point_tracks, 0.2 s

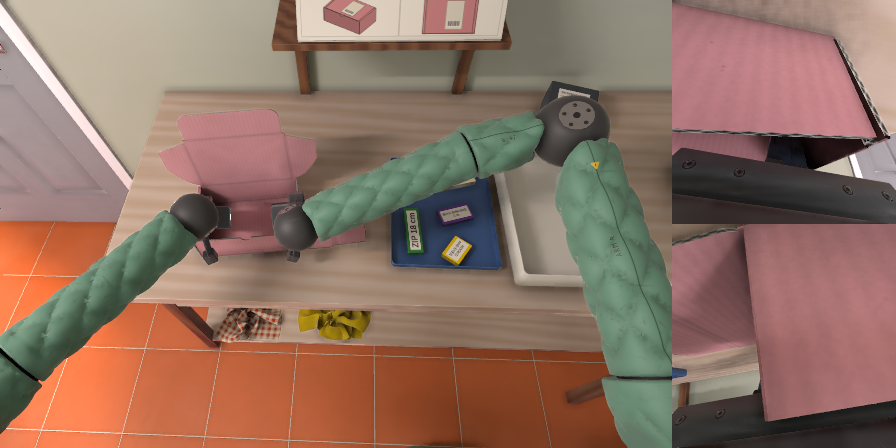R -87 -49 993, -6 -27 96, -99 10 -3, 2. L -297 -15 989, -15 -1 99, -99 0 -15, 0. Base. Camera 856, -3 -52 -86
0: (297.0, 215.2, 0.878)
1: (303.2, 201.9, 0.993)
2: (293.7, 202.9, 0.993)
10: (200.9, 216.4, 0.870)
11: (204.8, 216.7, 0.987)
12: (213.5, 216.7, 0.990)
base: (0.000, 0.000, 0.000)

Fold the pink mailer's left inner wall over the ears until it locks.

0: (298.7, 217.2, 0.889)
1: (306.1, 203.5, 1.005)
2: (296.2, 204.3, 1.004)
10: (200.6, 224.7, 0.884)
11: (204.0, 221.2, 1.000)
12: (212.8, 221.2, 1.004)
